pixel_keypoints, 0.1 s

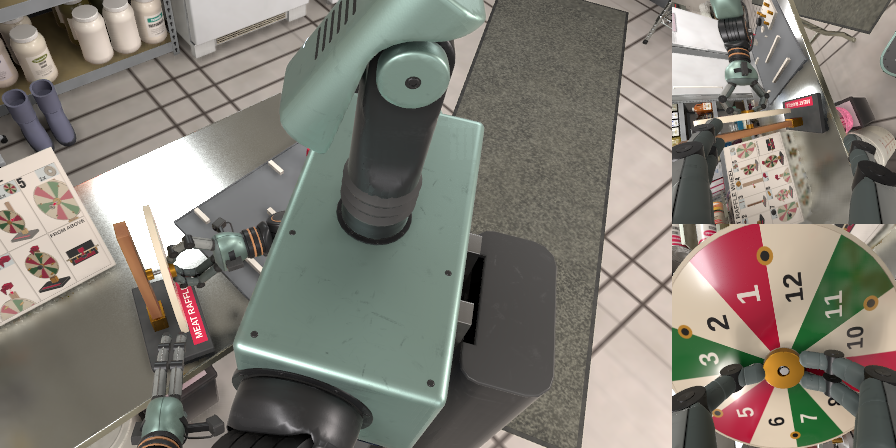R -315 84 1035, -92 29 -27, -4 63 78, 32, tips 0 -26 130, 12 22 131, -12 23 131. L -255 252 879, -12 -34 93, -2 94 34, 126, tips 0 75 145, 12 -74 147, -12 -74 147. Base. Camera 1127, 8 -58 -81

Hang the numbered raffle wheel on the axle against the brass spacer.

R392537498329557504332574493t500512496i500487493m500487493 L328810500 B500500500
